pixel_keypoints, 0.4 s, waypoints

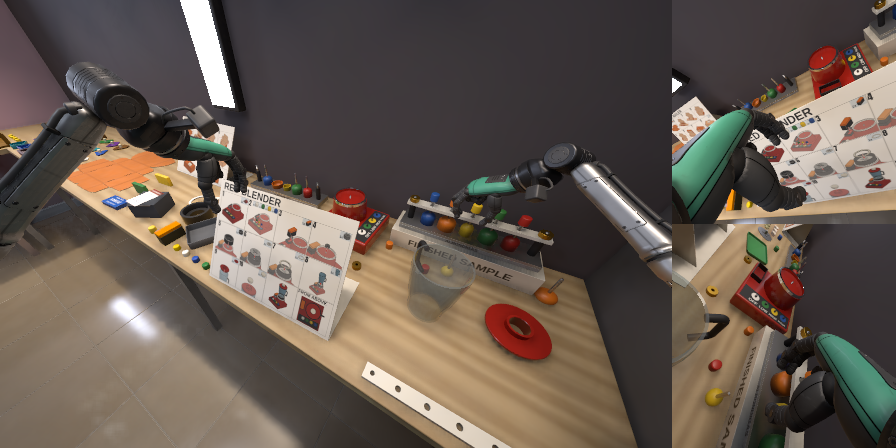R 361 -19 600, 8 70 71, -74 -43 52, 46, tips 15 16 124, 24 77 125, 6 77 125, -10 40 66, -21 39 60. L -219 -57 456, 0 78 63, -25 61 -75, 64, tips 15 -7 124, 24 -86 125, 6 -86 126, -10 -40 66, -21 -39 60. Base. Head 0 36. Camera 576, 0 -78 -63

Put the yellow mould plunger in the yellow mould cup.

R632498586629540606602531573t500500500i500500500m500500500r500500500l500500500 L371367500378475494405441505t500500500i500500500m500500500l500500500 B500500500 E499499
